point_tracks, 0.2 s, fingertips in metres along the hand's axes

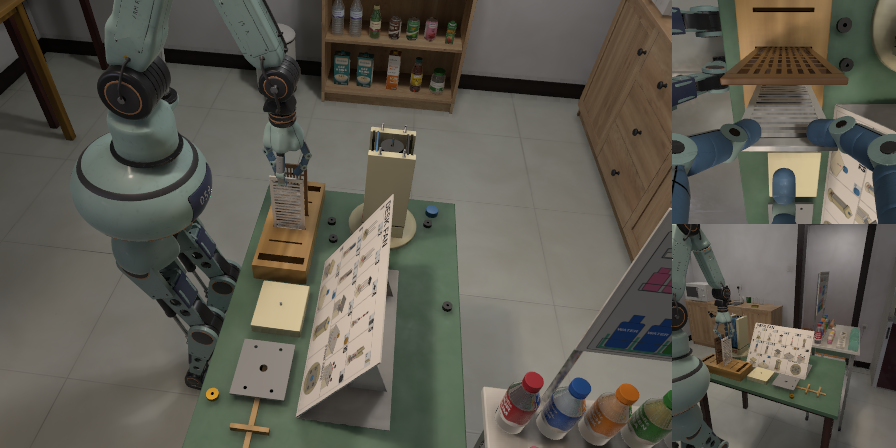R -119 -121 1228, -2 70 72, 79 45 -41, 38, tips 0 -27 147, 23 14 146, -24 14 146. Base. Camera 1041, 3 -70 -72
0: (282.4, 130.5, 1.142)
1: (275.9, 167.2, 1.240)
2: (294.5, 177.2, 1.216)
3 thumb: (0.000, -0.027, 0.147)
4 index: (0.023, 0.014, 0.146)
5 middle: (-0.024, 0.014, 0.146)
base: (0.000, 0.000, 0.000)

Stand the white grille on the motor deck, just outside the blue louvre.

0: (282.2, 134.0, 1.150)
1: (275.8, 170.2, 1.248)
2: (294.4, 180.3, 1.224)
4 index: (0.024, 0.014, 0.146)
